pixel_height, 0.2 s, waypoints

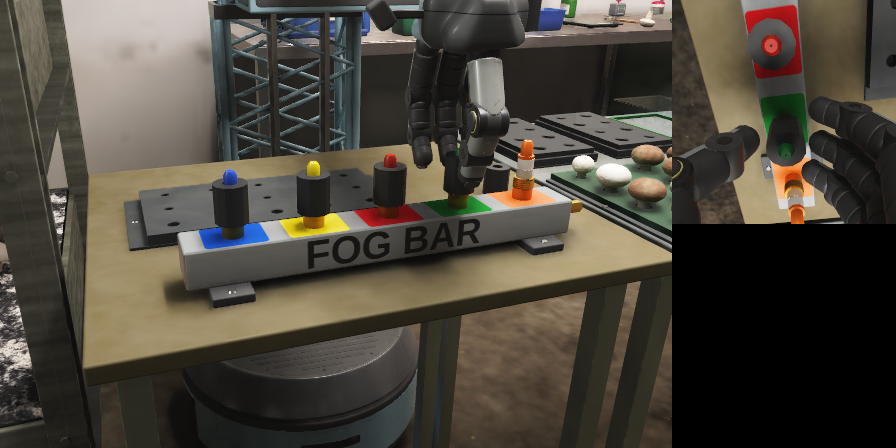R 128 185 624, -1 100 0, -16 0 99, 41, tips 0 -33 176, 30 28 178, 0 32 179, -30 28 178. Camera 293, 0 39 92, 100 0 0

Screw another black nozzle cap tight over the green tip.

R459152109500492500498t500500500i500501500m500499500r500502500
